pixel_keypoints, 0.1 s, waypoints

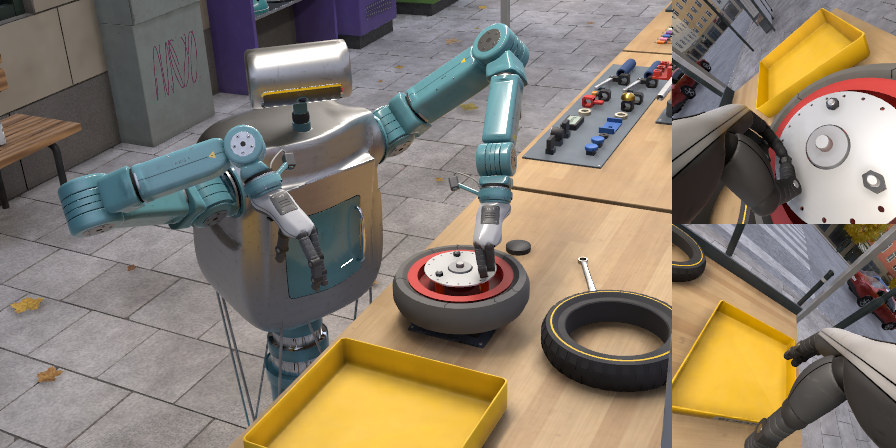R -61 74 1578, 8 89 44, 61 31 -73, 96, tips 15 -12 123, 21 106 124, 4 106 125. L 289 97 1811, 8 90 44, 21 -44 87, 2, tips 17 -34 106, 18 -58 108, 7 -44 64. Base. Camera 1020, -8 -90 -44

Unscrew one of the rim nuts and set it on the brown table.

R456468499444548500483582499t500500500i500500500 L646490500645570499649575502t500498499i500504498m500500500 B500500500
